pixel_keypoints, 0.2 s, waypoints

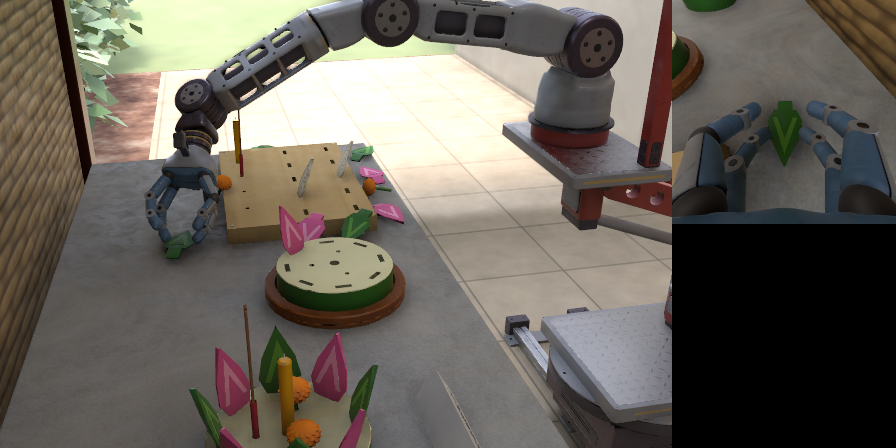R -260 6 1221, -5 88 -47, -100 -3 7, 50, tips 18 -33 147, 18 33 147, -18 26 151, -18 -25 152. Base. Camera 1379, -2 -90 -43

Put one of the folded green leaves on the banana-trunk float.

R356374475367471483325469482t500501500i500500499m500488498r500512498 B500500500
